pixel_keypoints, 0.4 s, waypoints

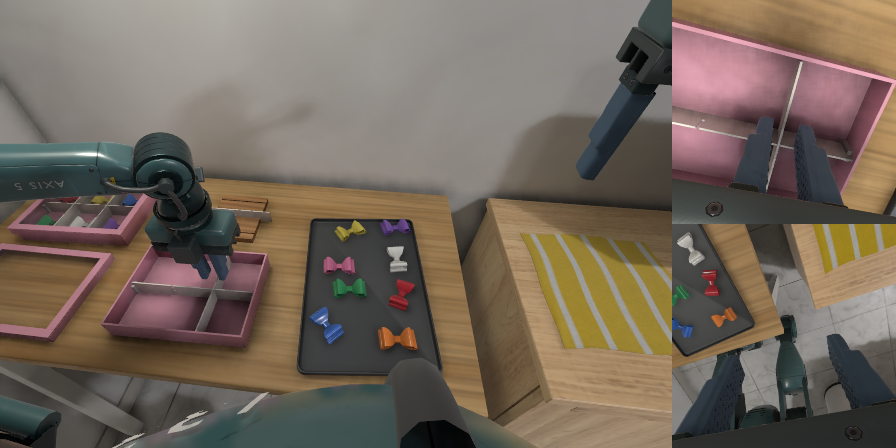R 252 -46 267, 0 69 72, 98 16 -15, 68. L -199 76 531, 0 69 73, 100 6 -6, 19. Base. Head 12 46. Camera 491, 0 -69 -72

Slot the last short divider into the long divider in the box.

R903152501 L355448533392524538362534516 B500500500
